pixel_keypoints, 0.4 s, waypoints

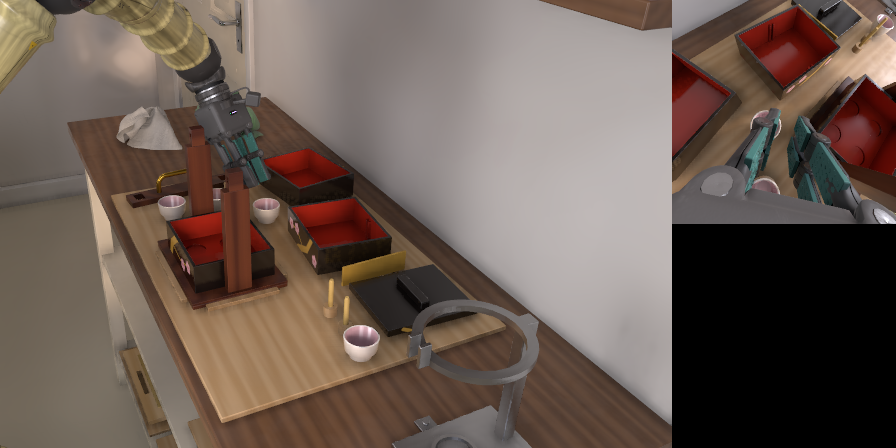R -157 -87 1269, 40 90 17, -56 38 -74, 22. Base. Camera 1517, 4 -87 -49

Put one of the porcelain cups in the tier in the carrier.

R396373510431454510417467510 B500500500
